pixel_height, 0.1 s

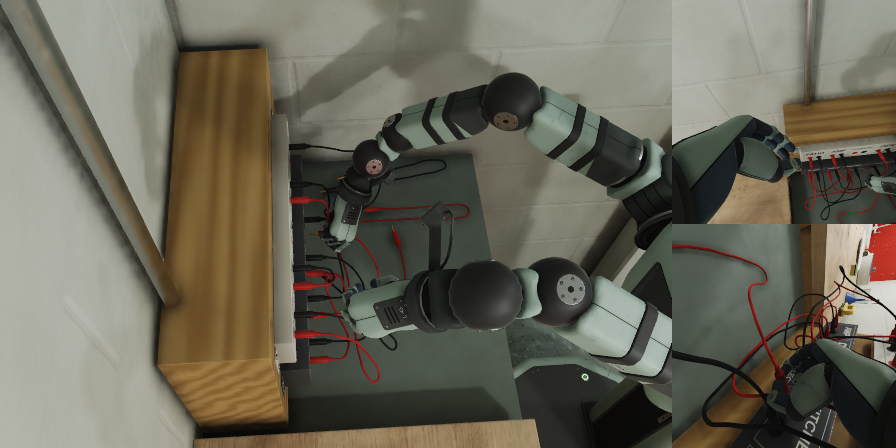R -27 1225 680, -57 81 15, 5 22 -97, 2, tips 15 28 90, 16 48 92, 5 37 53, -8 36 47. L 33 776 357, -8 79 60, 90 -20 39, 9, tips 13 -29 105, 18 -50 105, 3 -50 105, -10 -51 102. Base. Camera 1363, -1 87 50, 100 1 0

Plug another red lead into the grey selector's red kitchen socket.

R325235138500500500498t501507497i501493496m500500500r500500501 L367288587500500500501t500500500i500499500m500500500r500499500 B500500500
